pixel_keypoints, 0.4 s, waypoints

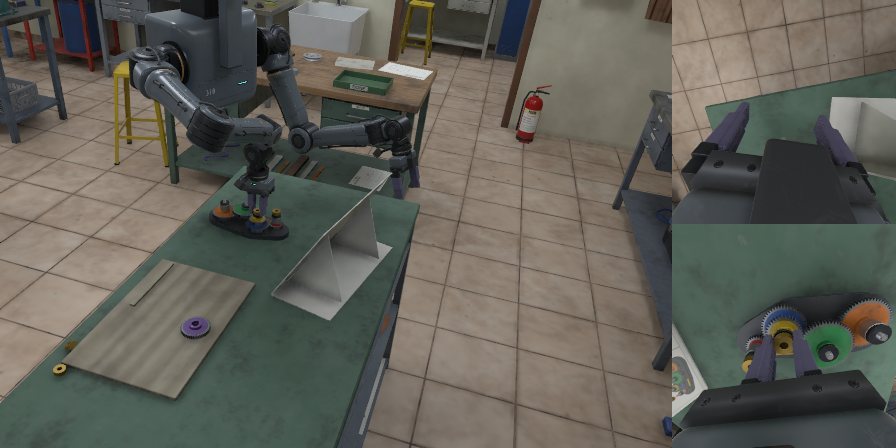R -252 -44 1785, -8 84 54, -93 -26 26, 26. L 239 -116 1852, 19 92 34, -61 39 -69, 94. Base. Camera 1031, 8 -84 -54

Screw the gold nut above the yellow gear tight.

R421429500426484493417472506 L565395500
